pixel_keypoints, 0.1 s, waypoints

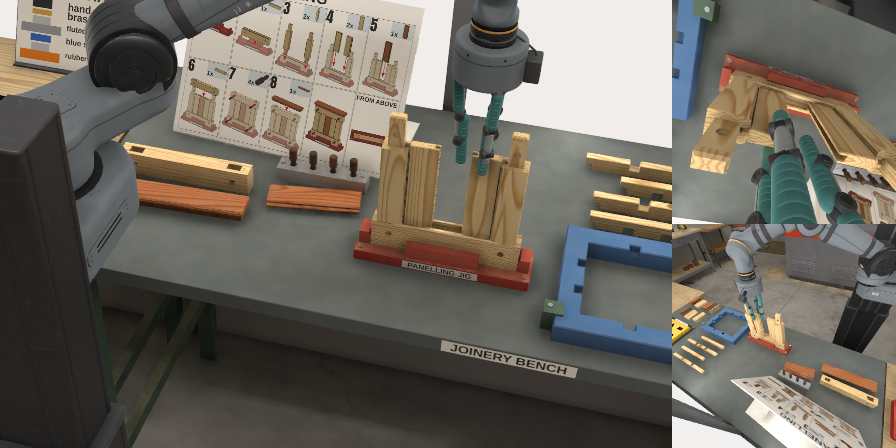R 208 -99 1532, -2 77 63, -70 44 -56, 31. Base. Camera 1914, 3 -77 -64

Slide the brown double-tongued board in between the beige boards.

R647289498649383498628405498 B500501500
